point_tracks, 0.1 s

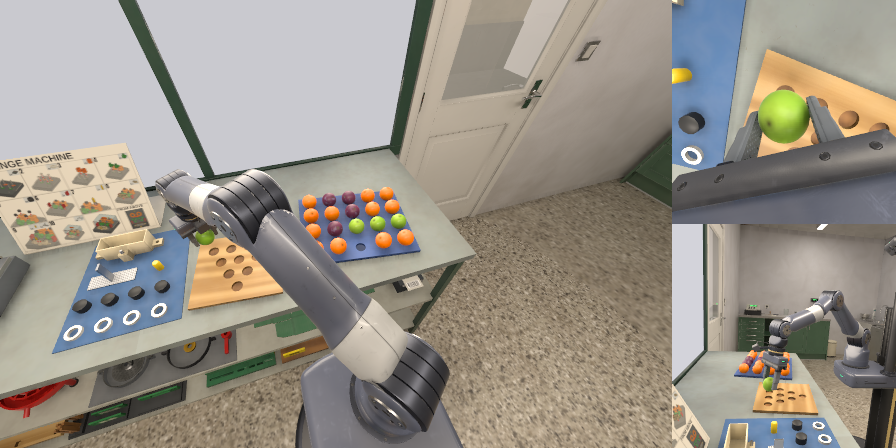R -410 39 775, -13 57 81, 66 -56 50, 53. Base. Camera 703, 0 -66 -75
0: (191.1, 212.5, 0.677)
1: (193.2, 242.5, 0.757)
2: (214.7, 228.9, 0.793)
base: (0.000, 0.000, 0.000)

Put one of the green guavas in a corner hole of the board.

0: (190.0, 213.2, 0.679)
1: (192.6, 242.7, 0.759)
2: (213.0, 229.8, 0.794)
